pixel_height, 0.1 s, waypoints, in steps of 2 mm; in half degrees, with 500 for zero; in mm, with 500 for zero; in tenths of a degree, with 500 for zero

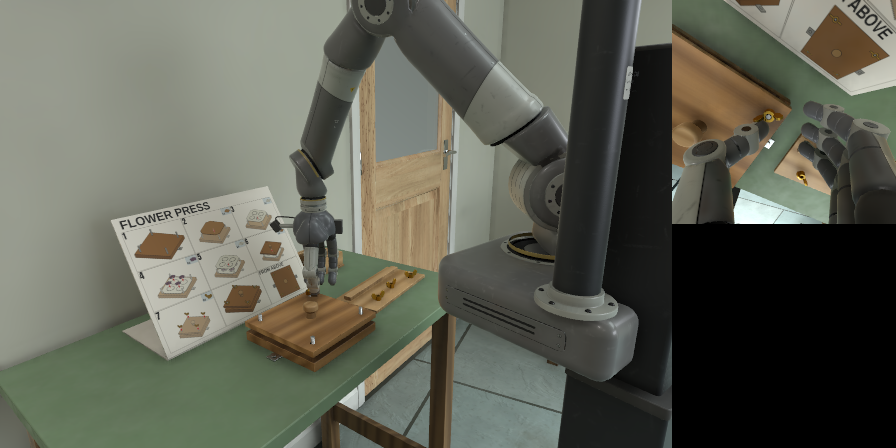R -58 408 965, 0 100 0, 16 0 99, 42, tips 0 -32 175, 30 33 178, 0 33 178, -30 32 178. Base. Camera 1279, -1 27 96, 100 3 0

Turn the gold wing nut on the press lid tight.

R304280436500499500504t500496501i500499500m500500500r500499500 B500500500
